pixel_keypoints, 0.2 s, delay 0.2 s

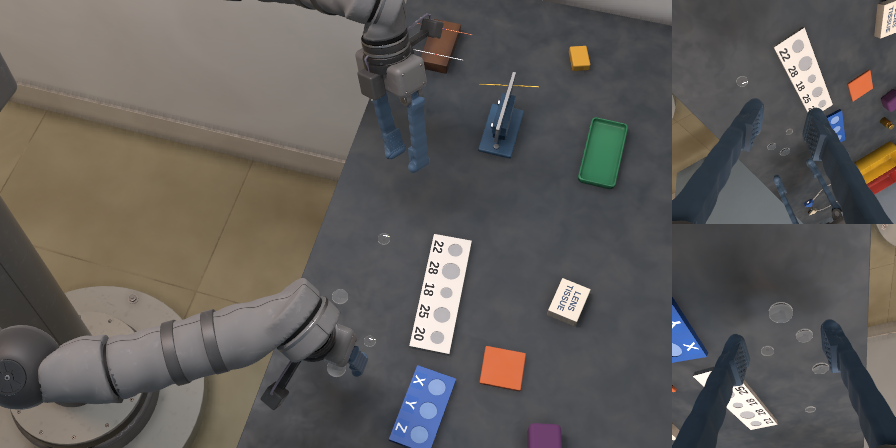R -6 183 1399, 15 28 95, -92 -32 24, 68. L 101 -102 1419, 20 78 59, 58 40 -71, 38. Camera 2169, -5 -50 -86

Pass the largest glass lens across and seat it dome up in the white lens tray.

R486675528516705529484686522 L555286500582404500556383500
